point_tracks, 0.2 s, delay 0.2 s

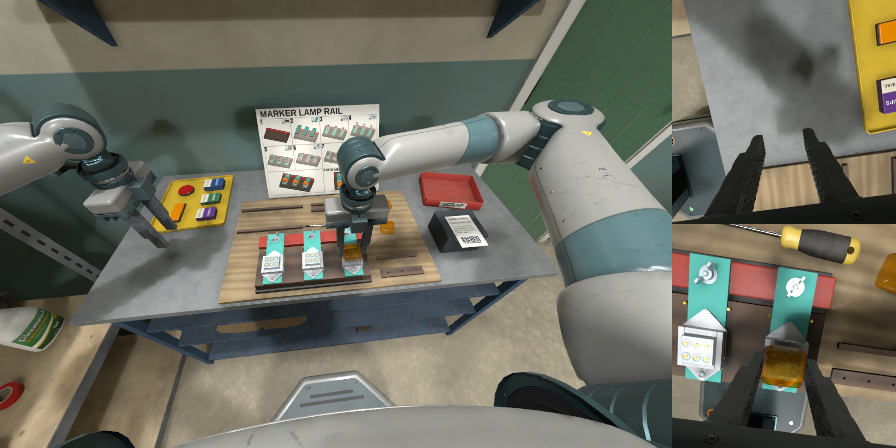R 42 66 578, 0 65 76, 99 -8 7, 47. L -417 25 548, 0 65 76, -11 -75 65, 45. Base. Camera 578, 0 -66 -76
0: (354.2, 217.1, 0.487)
1: (338.3, 249.6, 0.576)
2: (363.9, 247.4, 0.581)
10: (130.8, 196.6, 0.457)
11: (169.6, 223.1, 0.569)
12: (159.3, 243.8, 0.527)
base: (0.000, 0.000, 0.000)

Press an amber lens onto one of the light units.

0: (354.4, 218.6, 0.491)
1: (340.5, 250.4, 0.580)
2: (362.1, 248.5, 0.584)
10: (130.9, 196.6, 0.457)
11: (169.6, 223.1, 0.569)
12: (159.3, 243.8, 0.527)
